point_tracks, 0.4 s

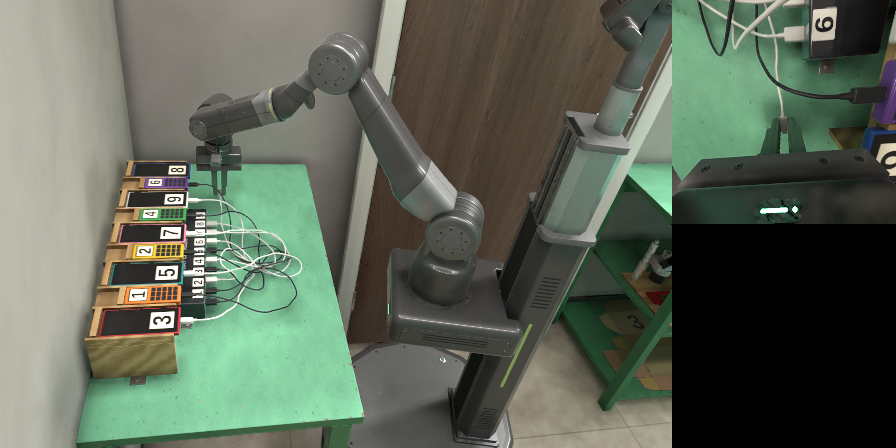R -305 -89 1452, -11 79 61, -98 3 -21, 10. Camera 895, 11 -79 -61
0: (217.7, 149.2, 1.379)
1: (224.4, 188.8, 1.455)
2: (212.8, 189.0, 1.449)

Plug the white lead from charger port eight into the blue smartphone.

0: (220.2, 138.0, 1.366)
1: (224.4, 177.6, 1.444)
2: (217.6, 179.8, 1.433)
